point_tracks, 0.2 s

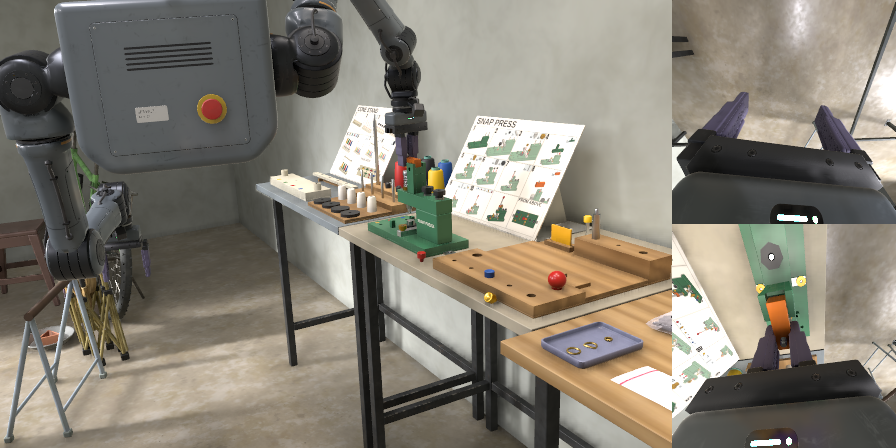R 180 -159 1545, 7 96 26, -90 18 -39, 19. L -545 130 1605, 7 96 26, -98 12 -16, 94. Base. Camera 1268, -7 -96 -26
0: (404.5, 111.4, 1.513)
1: (413.3, 158.6, 1.552)
2: (399.8, 160.7, 1.537)
10: (118.8, 228.6, 1.573)
11: (103.6, 275.6, 1.595)
12: (148.8, 269.9, 1.614)
base: (0.000, 0.000, 0.000)

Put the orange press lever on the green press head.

0: (404.8, 113.0, 1.515)
1: (410.3, 160.6, 1.550)
2: (403.5, 161.7, 1.542)
10: (118.8, 228.6, 1.573)
11: (103.7, 275.6, 1.596)
12: (148.9, 269.9, 1.614)
